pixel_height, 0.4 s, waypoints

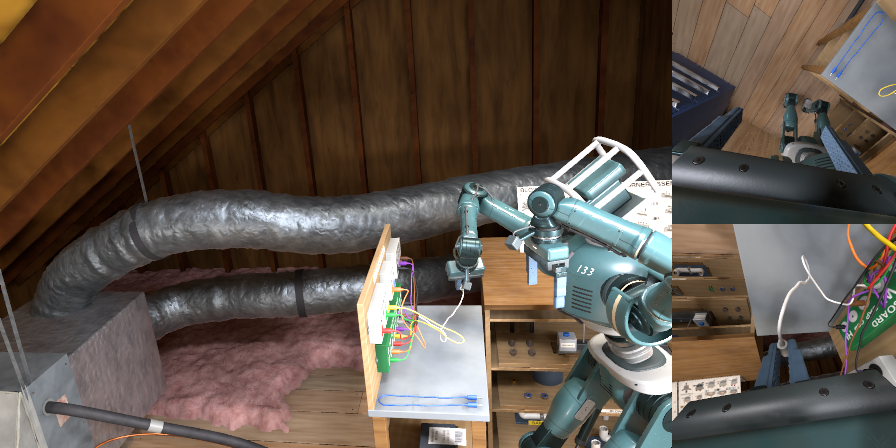R 320 825 1676, -4 84 55, -100 0 -6, 12. L 399 590 1133, 0 100 0, -14 0 99, 110. Base. Camera 1038, -4 32 95, 99 11 0

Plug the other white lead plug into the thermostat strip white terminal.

R446289252501446500488 L544289448 B500500500
